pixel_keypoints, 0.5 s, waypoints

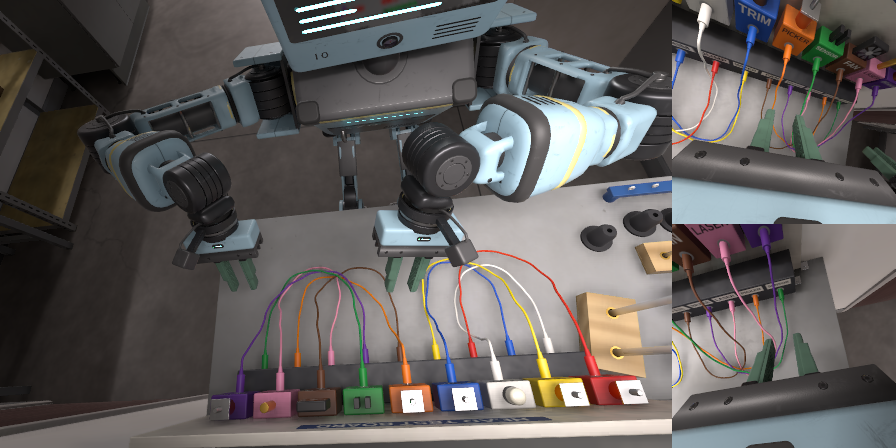R -170 107 596, 16 81 57, -99 11 11, 27. L 102 91 507, -9 81 58, -99 -1 -14, 27. Base. Camera 734, -14 -40 -91

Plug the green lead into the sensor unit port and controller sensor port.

R378484472415564477390567477 L593467498559565499587564499 B499500500
